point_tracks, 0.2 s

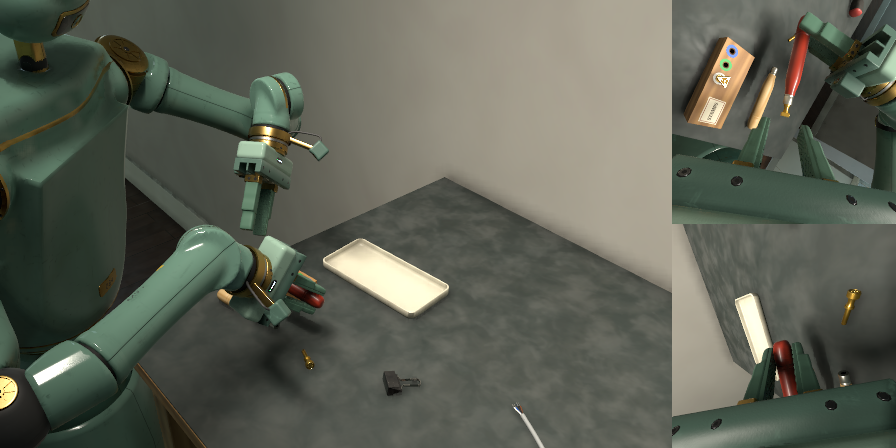R -37 109 1063, 60 32 73, -48 87 1, 21. L -128 2 1128, -16 98 -16, -34 -20 -92, 34. Camera 740, -2 -84 -54
0: (254.5, 275.1, 0.975)
1: (316.6, 285.0, 1.063)
2: (303.2, 309.1, 1.063)
10: (266.3, 150.8, 1.146)
11: (245.4, 220.8, 1.103)
12: (260.7, 227.7, 1.153)

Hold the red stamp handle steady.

0: (254.6, 274.9, 0.975)
1: (315.1, 287.9, 1.063)
2: (304.9, 306.2, 1.063)
10: (266.3, 150.8, 1.146)
11: (245.4, 220.8, 1.103)
12: (260.8, 227.7, 1.153)
